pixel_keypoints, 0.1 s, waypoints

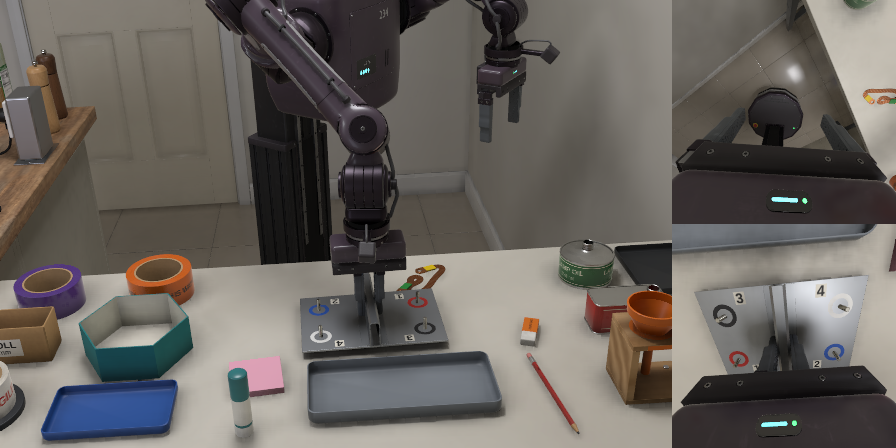R 53 128 1269, 5 89 45, -100 8 -3, 16. L 309 -185 1526, 5 89 45, -58 39 -72, 110. Camera 723, -5 -89 -45

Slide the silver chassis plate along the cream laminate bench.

R511504518521602518508604517 L665259501647368501676337501
